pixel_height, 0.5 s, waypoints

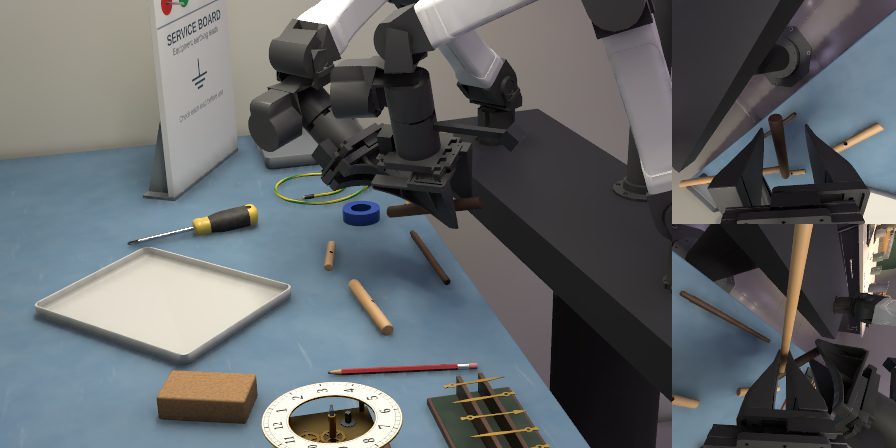R 82 549 1441, 63 65 -43, 43 -75 -51, 9. L 138 550 1347, 15 96 25, -42 29 -86, 55. Camera 672, -2 39 92, 100 4 0

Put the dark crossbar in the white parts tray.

R411182123499500501495 L456203138
